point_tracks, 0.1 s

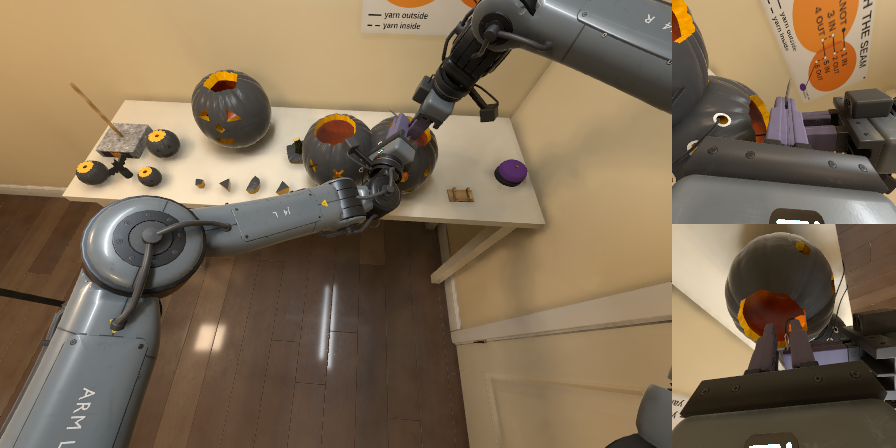R 179 -216 588, -19 25 95, -39 87 -31, 20. L 145 -226 580, 32 -85 41, 53 -19 -83, 2. Base. Camera 635, 0 -46 -89
0: (445.6, 88.2, 0.475)
1: (416.6, 121.0, 0.595)
2: (411.3, 134.4, 0.582)
10: (387.1, 162.4, 0.531)
11: (403.7, 118.9, 0.571)
12: (396.4, 124.0, 0.589)
base: (0.000, 0.000, 0.000)

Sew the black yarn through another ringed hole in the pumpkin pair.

0: (445.6, 88.5, 0.475)
1: (415.3, 124.4, 0.592)
2: (412.6, 131.2, 0.585)
10: (387.1, 162.4, 0.531)
11: (403.3, 119.2, 0.572)
12: (396.7, 123.8, 0.588)
